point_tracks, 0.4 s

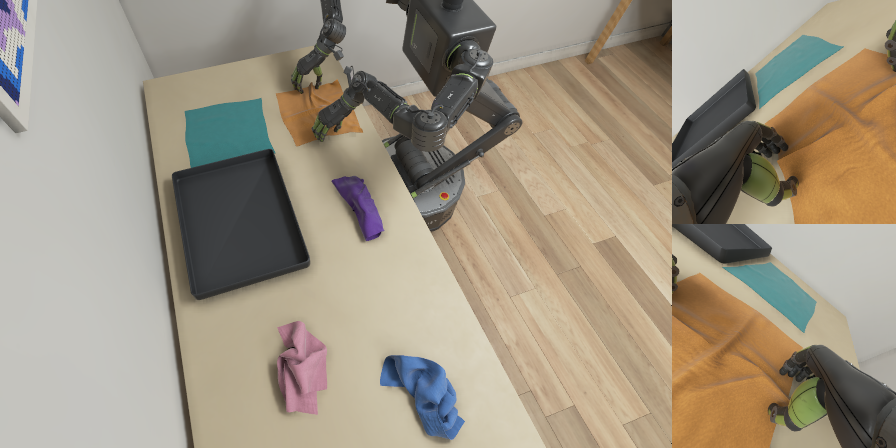R -100 -515 1535, 0 57 82, -95 27 -18, 48, tips 16 19 124, 21 80 126, 4 86 125, -13 84 122, -27 86 109. L -24 -326 1420, -3 49 87, 95 -24 18, 44, tips 15 -23 123, 21 -80 125, 4 -84 125, -13 -85 122, -27 -86 109. Base. Camera 1835, 0 -52 -85
0: (306.8, 58.0, 1.436)
1: (317.2, 84.8, 1.541)
2: (299.9, 88.5, 1.529)
3: (0.016, 0.019, 0.124)
4: (0.021, 0.080, 0.126)
5: (0.004, 0.086, 0.125)
6: (-0.013, 0.084, 0.122)
7: (-0.027, 0.086, 0.109)
10: (329.0, 104.1, 1.316)
11: (336.9, 127.9, 1.426)
12: (319.5, 131.6, 1.414)
13: (0.015, -0.023, 0.123)
14: (0.021, -0.080, 0.125)
15: (0.004, -0.084, 0.125)
16: (-0.013, -0.085, 0.122)
17: (-0.027, -0.086, 0.109)
base: (0.000, 0.000, 0.000)

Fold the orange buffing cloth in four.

0: (306.8, 59.0, 1.440)
1: (316.1, 85.8, 1.544)
2: (300.9, 89.1, 1.533)
3: (0.015, 0.021, 0.124)
4: (0.021, 0.076, 0.125)
5: (0.004, 0.078, 0.125)
6: (-0.013, 0.072, 0.122)
7: (-0.027, 0.075, 0.109)
10: (329.0, 104.8, 1.318)
11: (336.1, 128.8, 1.427)
12: (320.2, 132.2, 1.417)
13: (0.016, -0.023, 0.124)
14: (0.021, -0.076, 0.125)
15: (0.004, -0.075, 0.125)
16: (-0.013, -0.072, 0.122)
17: (-0.027, -0.074, 0.109)
